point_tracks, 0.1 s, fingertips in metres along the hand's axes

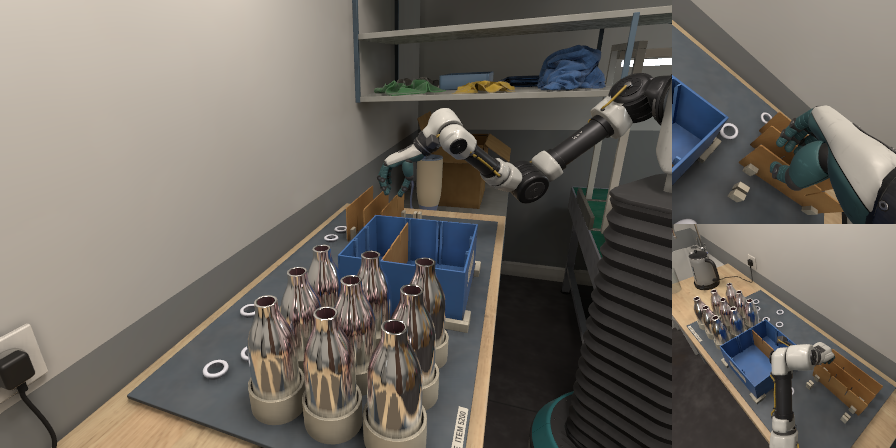R 163 -93 1137, -9 91 40, -95 -20 25, 22, tips 15 28 124, 21 65 126, 4 65 125, -12 65 122, -28 68 109. Base. Camera 1409, -5 -93 -36
0: (399.1, 148.1, 1.089)
1: (400.1, 191.4, 1.132)
2: (385.4, 188.7, 1.142)
3 thumb: (0.015, 0.028, 0.124)
4 index: (0.021, 0.065, 0.126)
5 middle: (0.004, 0.065, 0.125)
6 ring: (-0.012, 0.065, 0.122)
7 little: (-0.028, 0.068, 0.109)
base: (0.000, 0.000, 0.000)

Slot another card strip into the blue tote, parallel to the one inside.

0: (397.8, 145.5, 1.147)
1: (399.4, 186.8, 1.190)
2: (385.5, 184.3, 1.202)
3 thumb: (0.016, 0.027, 0.124)
5 middle: (0.004, 0.066, 0.125)
6 ring: (-0.012, 0.066, 0.122)
